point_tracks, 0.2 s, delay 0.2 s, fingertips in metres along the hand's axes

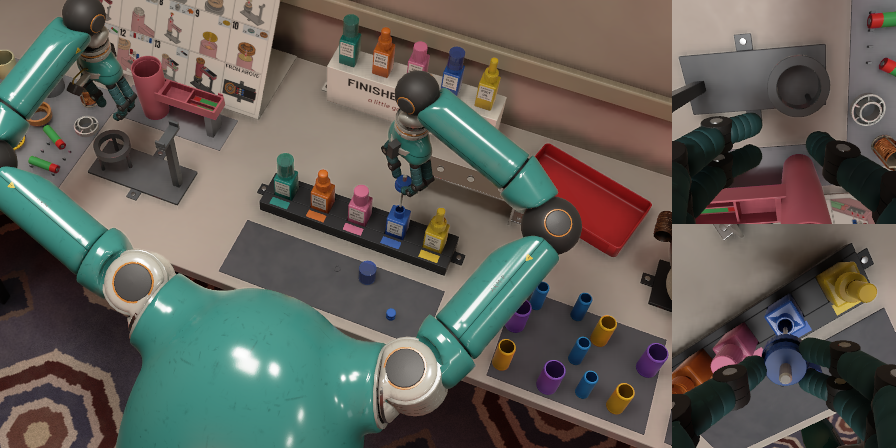R 124 -82 1645, -3 54 84, 62 67 -41, 20, tips 0 -19 145, 12 18 146, -12 17 147. L -433 -228 1741, -1 55 84, -86 -43 27, 28, tips 0 23 146, 12 -22 147, -12 -22 146. Base. Camera 1520, 2 -55 -84
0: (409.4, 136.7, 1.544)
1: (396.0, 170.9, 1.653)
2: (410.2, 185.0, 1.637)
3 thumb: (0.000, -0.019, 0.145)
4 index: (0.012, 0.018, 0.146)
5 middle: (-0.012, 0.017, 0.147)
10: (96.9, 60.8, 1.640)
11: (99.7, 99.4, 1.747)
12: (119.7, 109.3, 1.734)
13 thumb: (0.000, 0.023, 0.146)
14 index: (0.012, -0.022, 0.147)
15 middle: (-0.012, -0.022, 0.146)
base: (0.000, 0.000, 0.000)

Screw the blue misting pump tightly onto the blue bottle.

0: (406.9, 141.3, 1.554)
1: (396.9, 177.8, 1.659)
2: (406.7, 185.7, 1.650)
3 thumb: (0.000, -0.010, 0.142)
4 index: (0.012, 0.011, 0.144)
5 middle: (-0.012, 0.009, 0.144)
10: (96.7, 60.8, 1.640)
11: (99.6, 99.4, 1.747)
12: (119.6, 109.3, 1.734)
